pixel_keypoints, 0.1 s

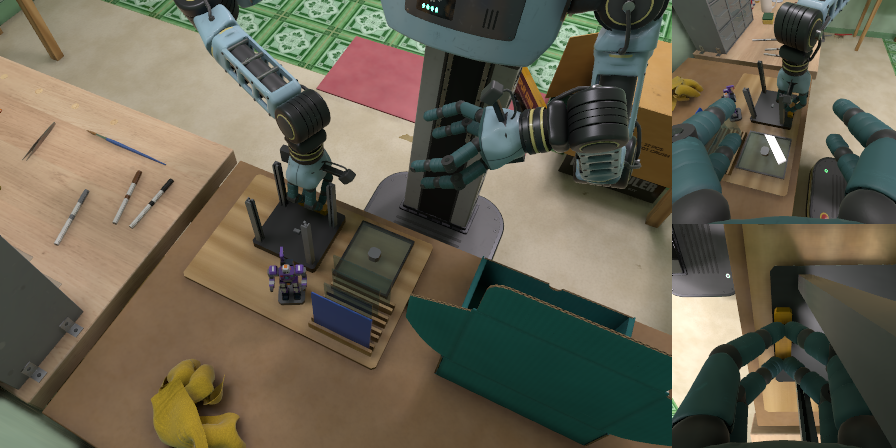R -46 -50 1003, 3 54 84, -46 75 -47, 0, tips 19 -6 132, 19 7 132, -19 6 132, -19 -8 132. L 140 -111 762, -84 7 54, 27 -81 52, 83, tips 19 50 131, 19 -50 131, -19 -50 131, -19 50 131. Base. Camera 870, -3 -54 -84

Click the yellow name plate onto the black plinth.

R472407511479460510474471510t500508497i500489495m500490496r500509496 L676366500599347502587428499t500500500i500499500m500499500r500501500 B500500500
